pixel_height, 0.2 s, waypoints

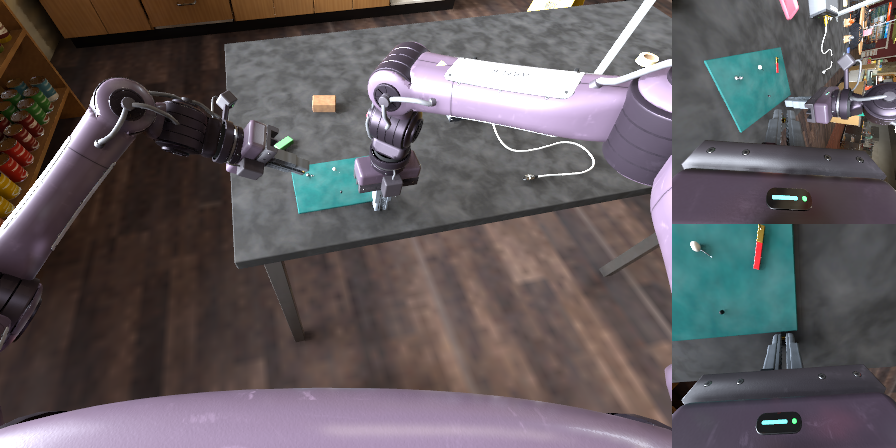R 93 551 411, 0 100 0, 98 0 20, 6. L -66 459 428, 81 56 16, 59 -78 -20, 6. Camera 563, 0 84 55, 100 0 0

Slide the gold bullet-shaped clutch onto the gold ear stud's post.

R381205016500499500499 L299166104501500500498
